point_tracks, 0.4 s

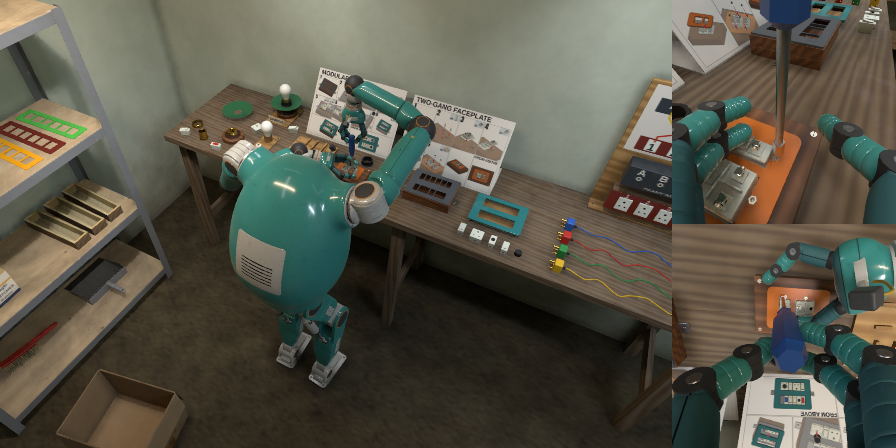R 66 -327 1843, 0 67 74, -93 -28 26, 12, tips 0 -13 145, 12 19 146, -12 12 146. L 71 -221 1950, 94 30 18, -11 74 -67, 50, tips 0 35 145, 12 -33 147, -12 -33 147. Base. Camera 2171, 0 -68 -73
0: (352.9, 112.3, 1.754)
1: (356.0, 139.4, 1.838)
2: (348.3, 137.5, 1.847)
3: (0.000, -0.013, 0.145)
4: (0.012, 0.019, 0.146)
5: (-0.012, 0.012, 0.146)
10: (324.8, 159.6, 1.928)
11: (351.7, 174.8, 1.926)
12: (353.1, 163.4, 1.973)
13: (0.000, 0.035, 0.145)
14: (0.012, -0.033, 0.147)
15: (-0.012, -0.033, 0.147)
base: (0.000, 0.000, 0.000)

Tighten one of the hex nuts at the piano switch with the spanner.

0: (352.3, 111.9, 1.756)
1: (353.9, 137.4, 1.848)
2: (349.4, 139.1, 1.841)
3: (0.000, -0.001, 0.140)
4: (0.012, 0.006, 0.142)
5: (-0.012, 0.006, 0.144)
10: (324.9, 159.7, 1.928)
11: (351.8, 174.9, 1.927)
12: (353.2, 163.6, 1.974)
